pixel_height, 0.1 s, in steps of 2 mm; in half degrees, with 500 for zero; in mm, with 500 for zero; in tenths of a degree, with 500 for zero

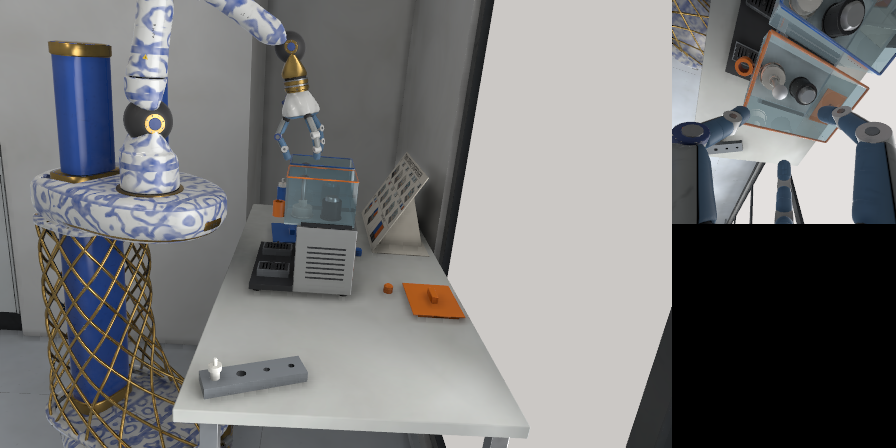R -49 257 1302, 23 97 -1, 97 -23 -6, 86, tips 0 -51 147, 44 25 147, -44 26 147. Base. Camera 1349, 3 32 95, 100 -9 0

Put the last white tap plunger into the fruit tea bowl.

R307161540499497499501t500500500i500500500m500500500 B500500500
